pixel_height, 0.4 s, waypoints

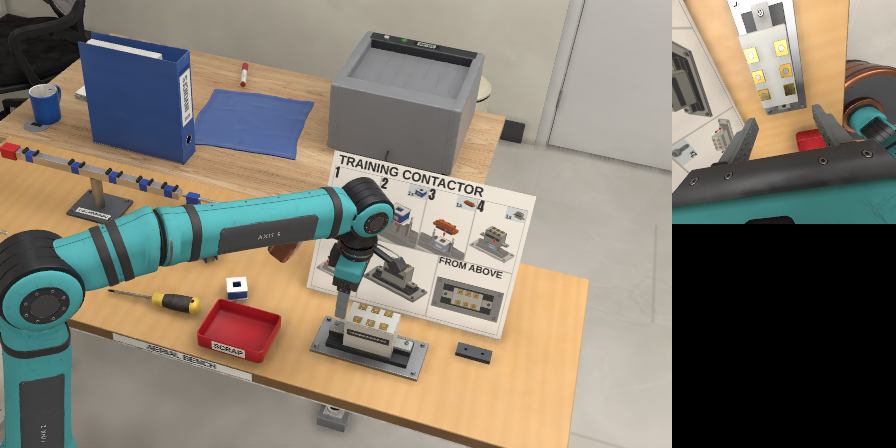R 83 1101 1141, -7 100 3, -30 0 -95, 76. Camera 1230, 4 63 78, 100 -6 0

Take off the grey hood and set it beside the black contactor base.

R374300132497501492500
